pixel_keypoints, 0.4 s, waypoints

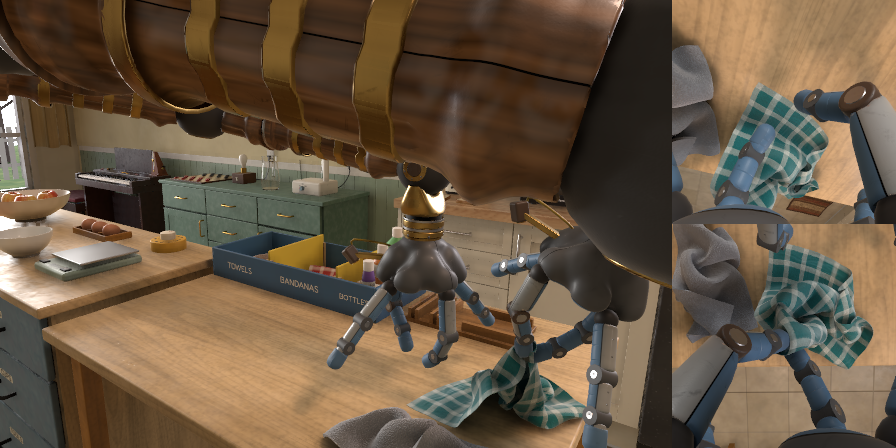R 252 161 631, -37 80 47, 93 29 24, 0, tips 0 -6 176, 146 0 158, 0 13 178, -146 0 158. L 127 193 754, 0 97 22, -48 -20 85, 34, tips 0 27 179, 146 0 157, 0 -27 179, -146 0 157. Base. Camera 437, 0 -97 -23

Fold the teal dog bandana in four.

R751583498685680500698685500t500507496i500500500m500488493r500500500 L586584485577682492591710478i500500500m500500500r500500500 B500500500
